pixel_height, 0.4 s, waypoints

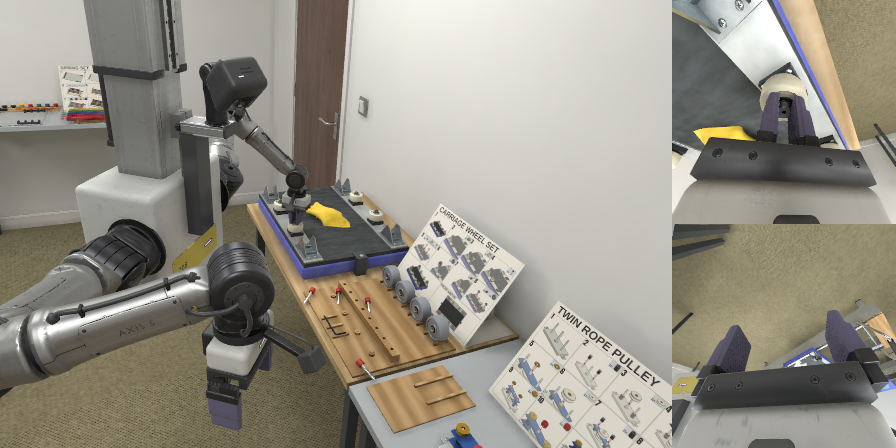R -92 495 458, 0 100 0, -23 0 -97, 94. L -97 809 1568, 0 100 0, -94 0 35, 15. Base. Camera 932, 3 46 89, 100 -7 0

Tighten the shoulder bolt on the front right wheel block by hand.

R242386438 L295219124500611500485 B500500500
